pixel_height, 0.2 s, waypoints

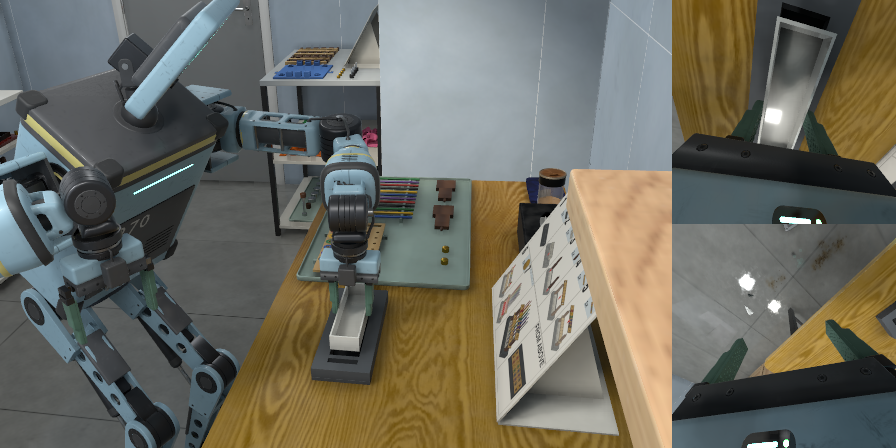R -371 571 853, 0 100 0, 71 0 70, 110. L -5 733 1097, 0 100 0, 98 0 -19, 55. Base. Camera 804, -2 45 90, 100 5 0

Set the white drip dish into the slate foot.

R116317233 L351310064499499501490 B500500500
